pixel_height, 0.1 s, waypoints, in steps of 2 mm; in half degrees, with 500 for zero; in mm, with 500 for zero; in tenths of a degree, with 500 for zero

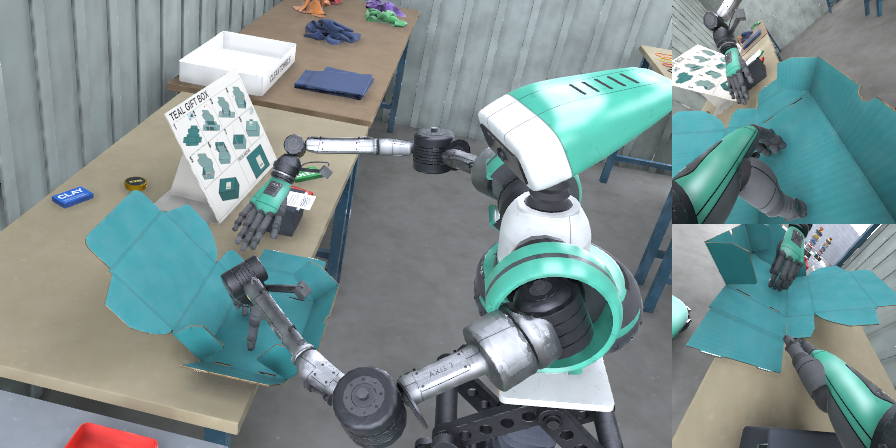R -51 862 1409, 2 100 3, -49 4 -87, 28, tips 56 104 74, 27 144 97, 4 150 106, -17 142 101, -40 123 85. L -56 866 1058, 0 100 1, -4 1 -100, 79, tips 15 1 125, 21 -92 126, 4 -93 125, -12 -94 122, -28 -94 108. Base. Camera 1683, 6 50 86, 99 -12 0

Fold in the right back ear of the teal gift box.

R254241404503495499501t501500500i500500500m500503496r499503495 L254331403500500499485t500492500i500501500m500500501r500500500l500499499 B500500500
